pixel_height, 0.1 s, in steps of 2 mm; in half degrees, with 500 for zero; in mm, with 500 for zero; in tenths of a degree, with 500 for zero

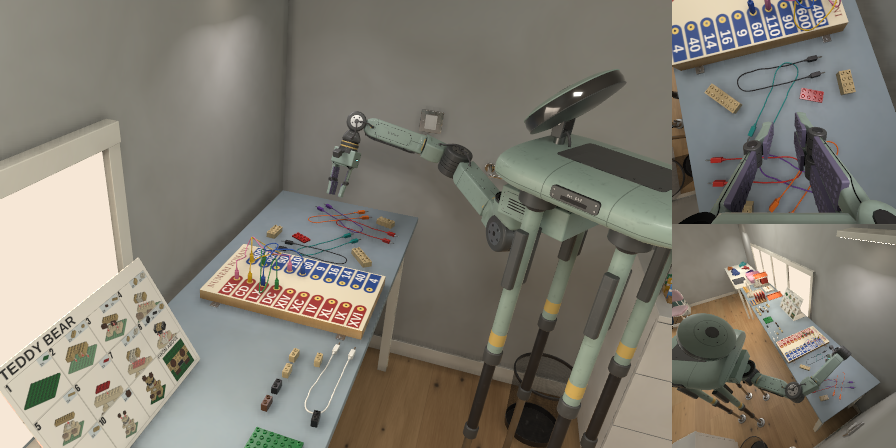R 61 788 1741, -21 92 -32, -85 0 53, 26. Base. Camera 1749, 3 47 88, 100 -7 0

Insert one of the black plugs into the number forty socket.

R331190481505481497500 B500500500
